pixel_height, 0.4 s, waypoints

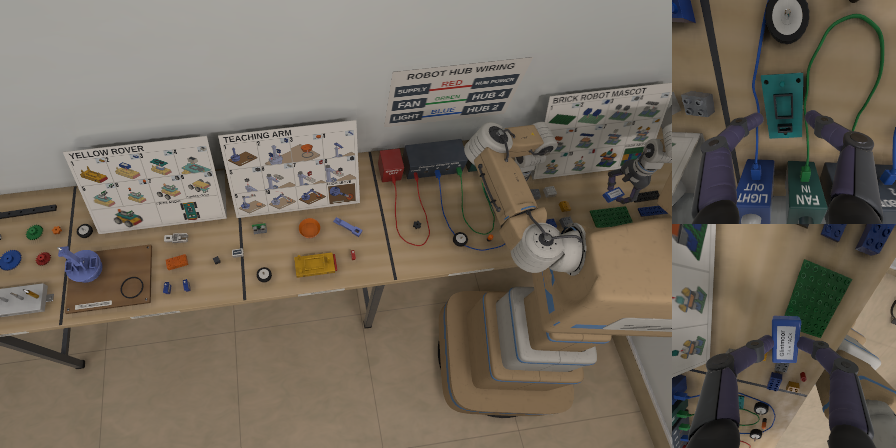R 895 1312 727, 0 100 0, 41 0 -91, 25, tips 0 -19 145, 0 22 146. L 566 1379 758, 0 100 0, -97 0 -24, 49, tips 0 33 146, 0 -32 146. Base. Camera 1437, 0 91 42, 100 -1 0

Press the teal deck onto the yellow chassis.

R614192124500500500485t500532483i500449464 L499198020499499500501t500501500i500500500 B500500500
